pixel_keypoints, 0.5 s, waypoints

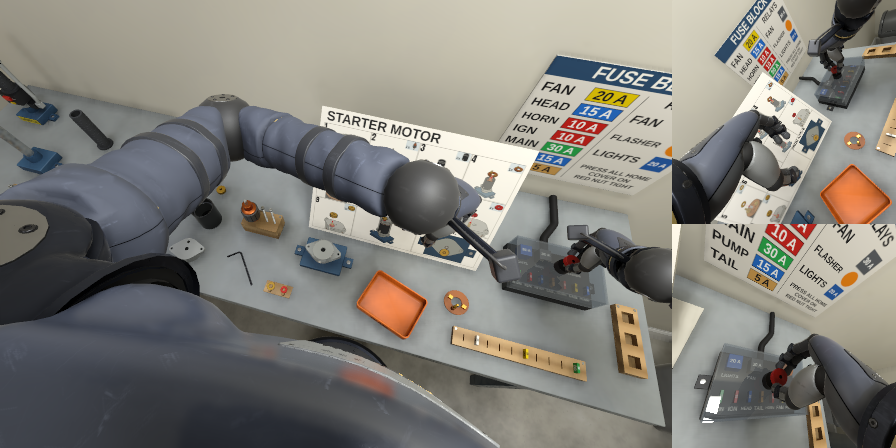R 492 76 630, 0 45 89, 61 -70 36, 19, tips 15 28 124, 24 63 125, 6 61 125, -10 43 56, -22 42 51. L 173 10 505, 0 45 89, -75 59 -30, 44, tips 15 -17 124, 24 -77 125, 6 -77 125, -10 -40 66, -22 -39 60. Base. Head 23 63. Camera 708, 0 -45 -89

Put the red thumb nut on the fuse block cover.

R783519509733561512736548503t502515496i499492497m500493497r500499500l501499501 L631448500591524502614492499t500499500i500500500m500500500r500500500l500500500 B500500500 E500500
